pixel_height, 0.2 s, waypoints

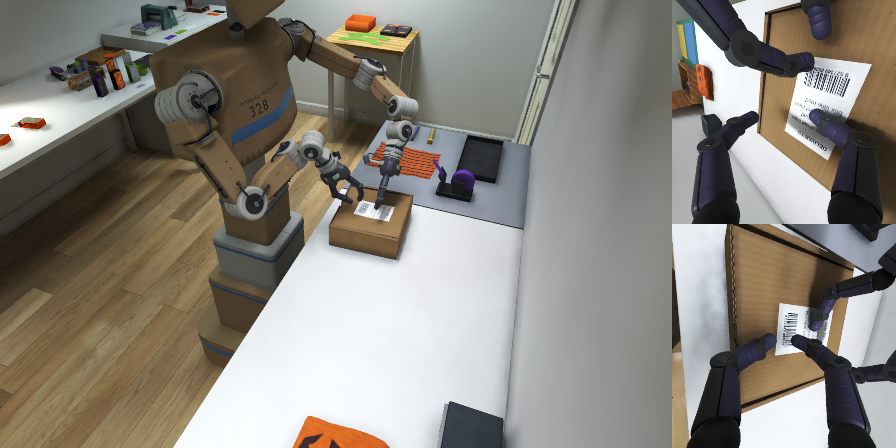R 60 832 1111, 53 84 7, 83 -50 -25, 16, tips 0 -17 146, 0 16 147. L 132 828 1077, -29 72 -63, 4 67 74, 59, tips 0 38 146, 0 -38 147. Base. Camera 947, 0 64 76, 100 0 0

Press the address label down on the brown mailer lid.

R352199117496494498501t500499500i500500500 L377204116500500500508t500508501i500500500
